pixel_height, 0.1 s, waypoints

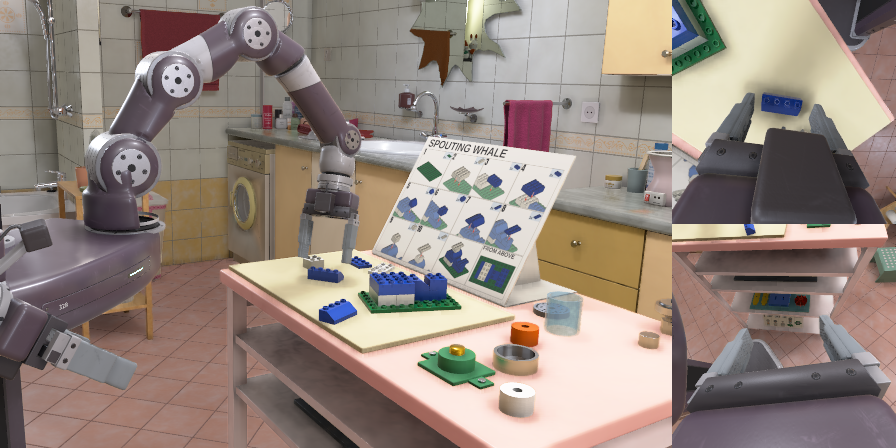R -248 298 677, 59 58 56, 71 -5 -70, 94. L -13 332 1270, -11 95 -28, -92 0 38, 80. Base. Camera 391, 1 21 98, 100 -2 0

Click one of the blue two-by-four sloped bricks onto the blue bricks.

R094359093 L324260046500500500500 B500500500
